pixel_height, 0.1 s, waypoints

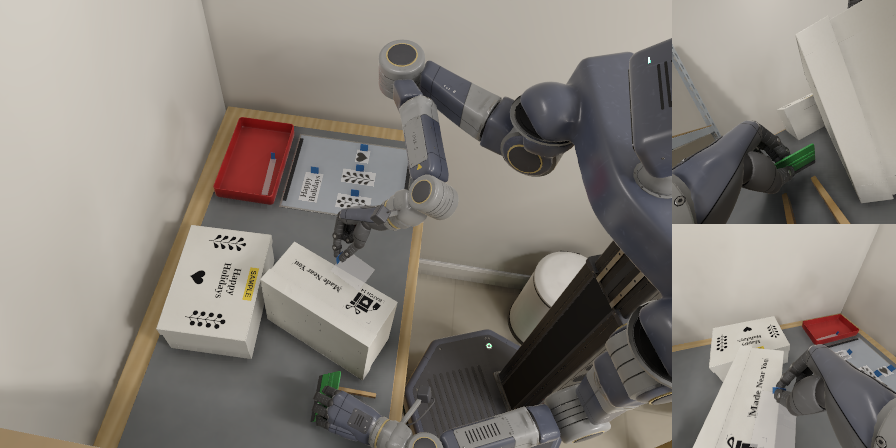R 16 964 559, -35 84 -42, -69 8 72, 0, tips 15 40 124, 17 53 126, 6 44 69, -10 41 61, -21 40 55. L -8 1153 329, -47 76 45, 76 61 -23, 1, tips 16 -39 124, 21 -54 125, 5 -55 125, -12 -53 120, -28 -50 108. Base. Camera 1209, 1 84 55, 100 -1 0

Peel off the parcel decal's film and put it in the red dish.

R326216235500505499500t500503499i499498498m500500500r500500500l500500500 L328396048500500500502t500502500i500498500m500498500r500498500l500499500 B500500500
